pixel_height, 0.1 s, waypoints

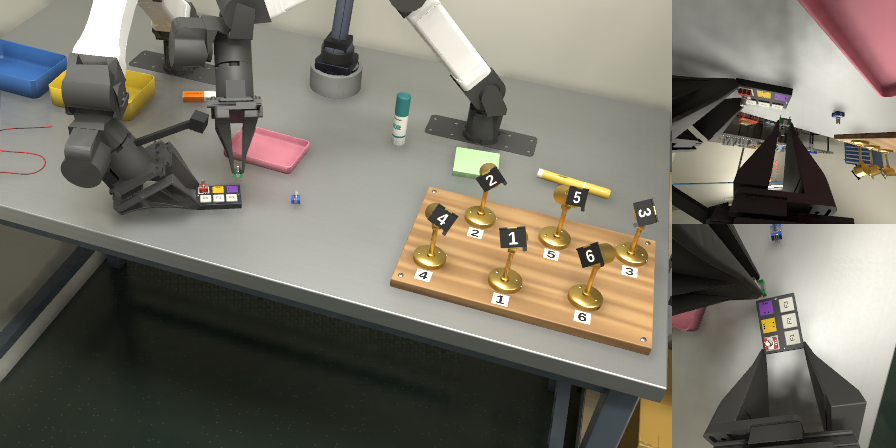R -170 785 1041, 52 85 9, 15 1 -99, 49. L -104 748 1068, 11 72 -68, 99 -1 14, 13. Camera 802, 4 62 78, 100 -7 0

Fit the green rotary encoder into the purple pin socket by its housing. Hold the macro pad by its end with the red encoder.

R193192017500500500490 L235166051500500500490
